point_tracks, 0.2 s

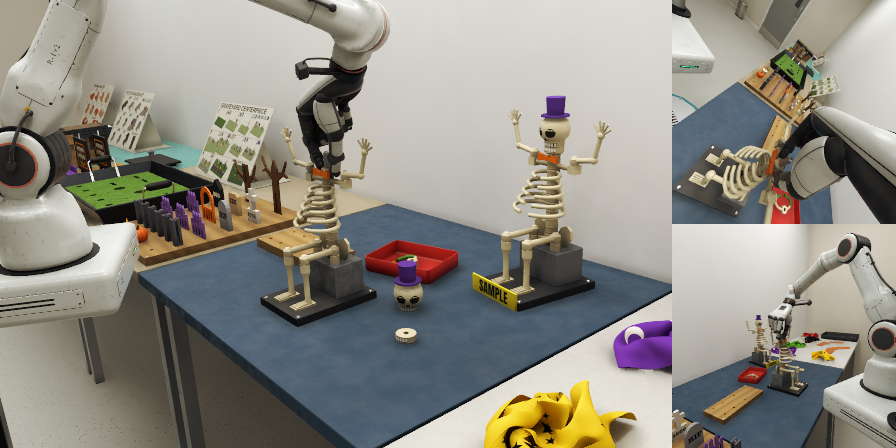R -17 -115 1250, 12 93 36, -53 -24 81, 10, tips 20 44 177, 22 88 178, 9 64 89, -15 61 79, -31 59 72. Camera 542, -7 -95 -30
0: (317.9, 102.2, 1.207)
1: (330.3, 165.0, 1.238)
2: (322.2, 162.4, 1.262)
3: (0.020, 0.044, 0.177)
4: (0.022, 0.088, 0.178)
5: (0.009, 0.064, 0.089)
6: (-0.015, 0.061, 0.079)
7: (-0.031, 0.059, 0.072)

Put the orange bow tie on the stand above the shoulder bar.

0: (317.8, 102.2, 1.207)
1: (331.0, 165.2, 1.236)
2: (321.4, 162.1, 1.264)
3: (0.020, 0.039, 0.177)
4: (0.021, 0.093, 0.178)
5: (0.009, 0.063, 0.091)
6: (-0.015, 0.060, 0.081)
7: (-0.031, 0.058, 0.074)
